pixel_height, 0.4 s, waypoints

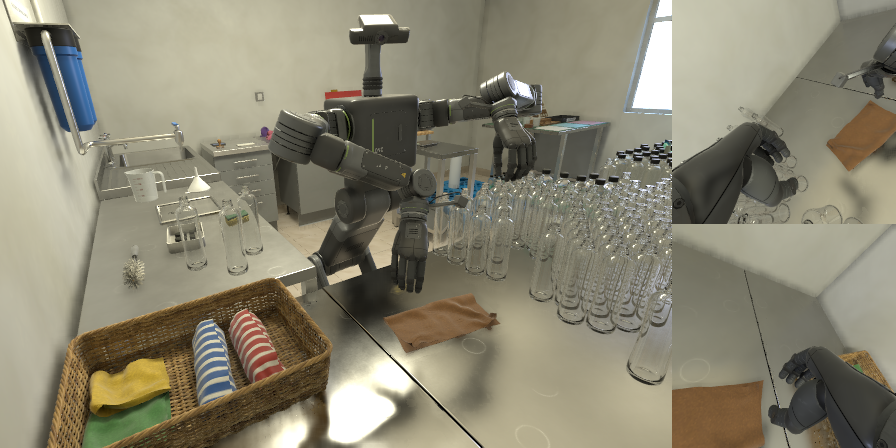R 166 442 716, -1 100 4, -25 3 -97, 40, tips 15 19 124, 21 75 125, 4 75 126, -13 75 122, -28 77 109. L 422 246 898, -1 100 5, -17 -5 98, 31, tips 15 -24 124, 21 -70 125, 4 -70 125, -12 -70 122, -28 -72 109. Base. Camera 604, -2 38 93, 100 4 0

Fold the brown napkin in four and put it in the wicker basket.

R425280143491542511502t500498500i500501500m500501500r500501500l500502500 L509157390495500500499t500500500i500500500m500500500r500500500l500500500 B500500500
